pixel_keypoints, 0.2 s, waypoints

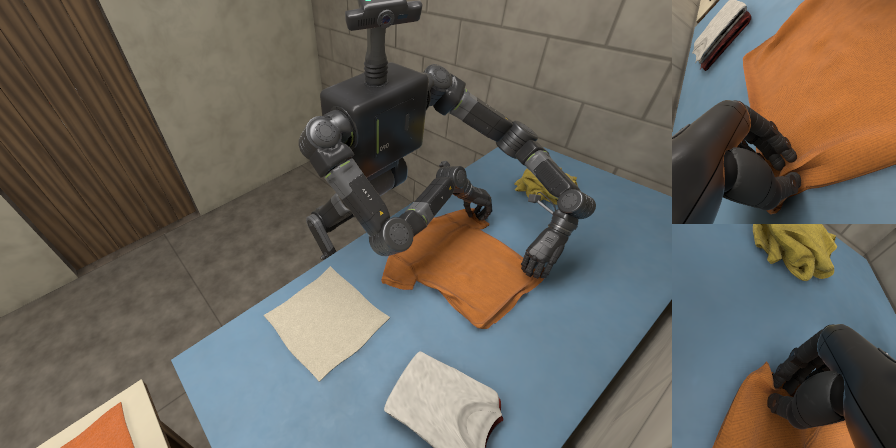R 482 -37 1274, 13 71 69, 98 -21 2, 5, tips 15 36 125, 21 55 126, 4 57 125, -13 59 121, -27 57 110. L 577 132 1085, 7 74 67, 77 -47 44, 9, tips 15 -33 124, 21 -58 125, 4 -57 125, -13 -55 121, -27 -57 110. Base. Camera 1712, -9 -72 -69

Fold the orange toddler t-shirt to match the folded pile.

R640444501633484501637483501t500506500i500494500m500495500r500496500l500494500 L703524500692563498689568502t500495500i500505500m500505500r501505500l500506500 B500500500
